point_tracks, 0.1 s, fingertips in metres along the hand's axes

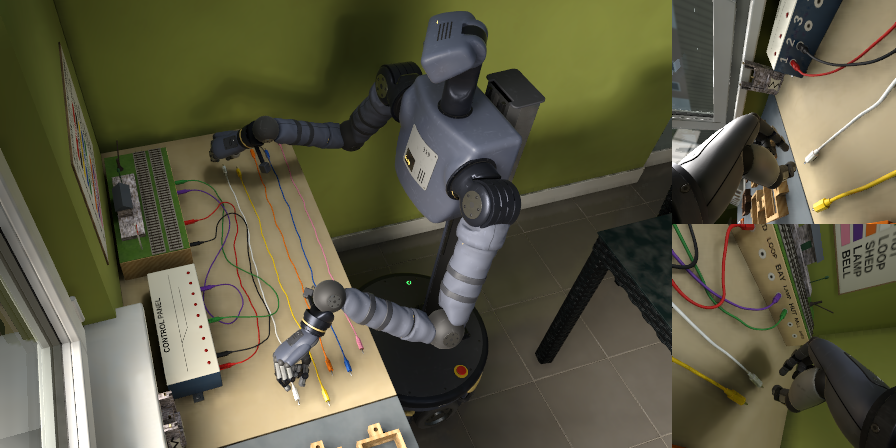R -338 -196 1935, -26 16 95, -94 18 -28, 7, tips 15 31 124, 15 63 125, 7 43 74, -10 40 66, -21 39 60. L -95 361 1473, 11 95 31, 93 -21 31, 9, tips 15 -30 124, 16 -64 126, 6 -44 74, -10 -40 66, -21 -39 59. Base. Camera 1413, 5 -65 -76
0: (225.5, 146.5, 1.821)
1: (226.3, 156.7, 1.939)
2: (217.2, 158.1, 1.931)
3 thumb: (0.015, 0.031, 0.124)
4 index: (0.015, 0.063, 0.125)
5 middle: (0.007, 0.043, 0.074)
6 ring: (-0.010, 0.040, 0.066)
7 little: (-0.021, 0.039, 0.060)
10: (286.0, 335.0, 1.436)
11: (299.1, 380.4, 1.477)
12: (287.1, 383.9, 1.468)
13 thumb: (0.015, -0.030, 0.124)
14 index: (0.016, -0.064, 0.126)
15 middle: (0.006, -0.044, 0.074)
16 ring: (-0.010, -0.040, 0.066)
17 little: (-0.021, -0.039, 0.059)
base: (0.000, 0.000, 0.000)

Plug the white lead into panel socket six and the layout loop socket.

0: (225.8, 147.8, 1.822)
1: (226.5, 157.3, 1.941)
2: (217.3, 158.7, 1.933)
3 thumb: (0.016, 0.031, 0.124)
5 middle: (0.006, 0.044, 0.073)
6 ring: (-0.010, 0.040, 0.065)
10: (286.1, 335.0, 1.440)
11: (299.3, 380.8, 1.479)
12: (287.3, 384.3, 1.470)
14 index: (0.016, -0.063, 0.126)
